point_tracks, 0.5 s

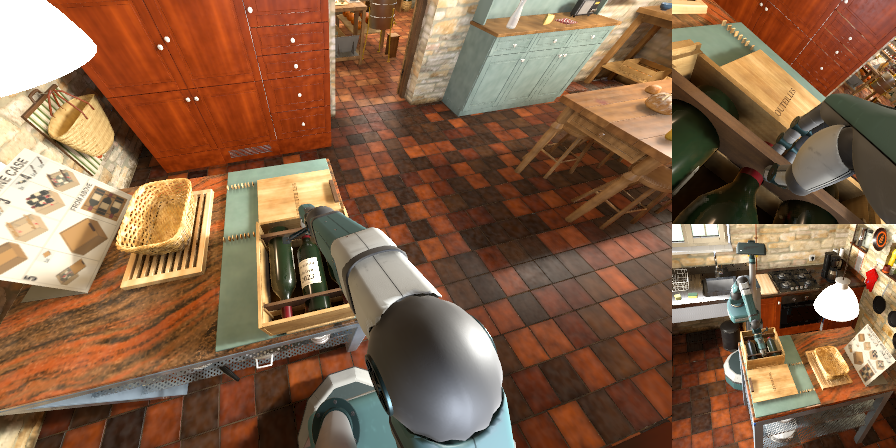R -95 15 732, -10 53 84, -26 -83 50, 9, tips 16 35 125, 22 59 125, 4 59 126. Base. Head 75 55. Camera 1642, 0 -57 -82
0: (305.6, 205.8, 0.631)
1: (306.8, 231.5, 0.725)
2: (305.1, 224.1, 0.739)
3: (0.016, 0.035, 0.125)
4: (0.022, 0.059, 0.125)
5: (0.004, 0.059, 0.126)
base: (0.000, 0.000, 0.000)
head: (1.307, 0.961)

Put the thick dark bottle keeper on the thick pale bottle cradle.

0: (305.6, 206.1, 0.632)
1: (307.1, 233.6, 0.722)
2: (304.6, 222.6, 0.743)
3: (0.015, 0.028, 0.125)
4: (0.021, 0.065, 0.126)
5: (0.004, 0.065, 0.126)
head: (1.304, 0.960)
